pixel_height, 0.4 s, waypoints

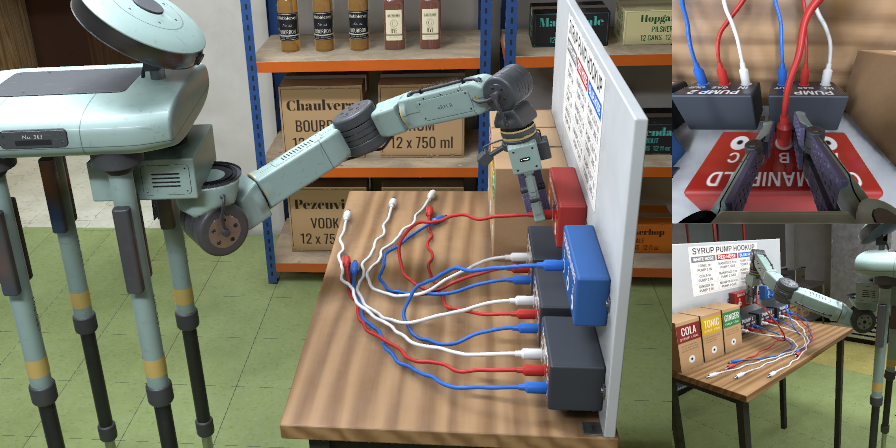R 346 682 1480, 25 97 -3, 13 0 99, 24. Base. Camera 889, -2 42 91, 100 5 0

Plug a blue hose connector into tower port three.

R536207208500500500506 B500500500
